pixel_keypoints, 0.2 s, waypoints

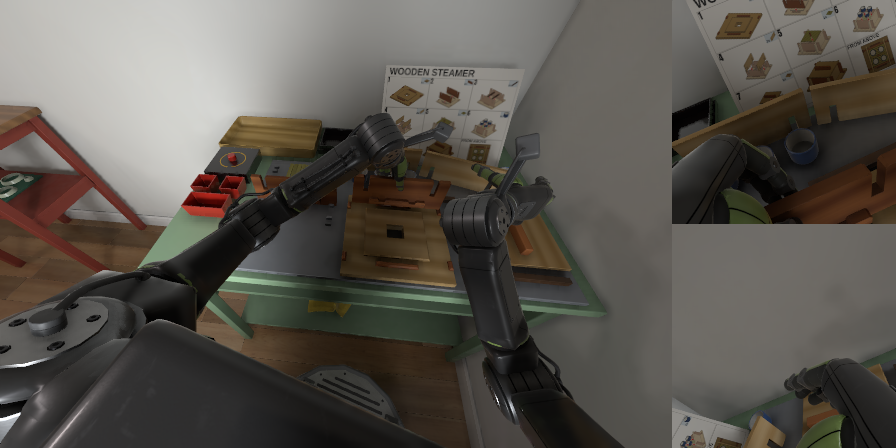R 336 -94 457, 23 -55 80, 96 27 -9, 96, tips 15 -12 123, 21 106 124, 4 106 125, -13 107 122, -28 104 102. L 164 -104 598, 33 63 71, -10 77 -63, 7, tips 15 -36 124, 24 -57 125, 5 -57 125, -10 -42 56, -22 -42 51. Base. Head 20 51. Camera 521, 0 -63 -78

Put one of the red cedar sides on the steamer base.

R697472500640416500700439500 L554384508562445515561438505t502482493i498509497m500510495r500501500l501501501 B500500500
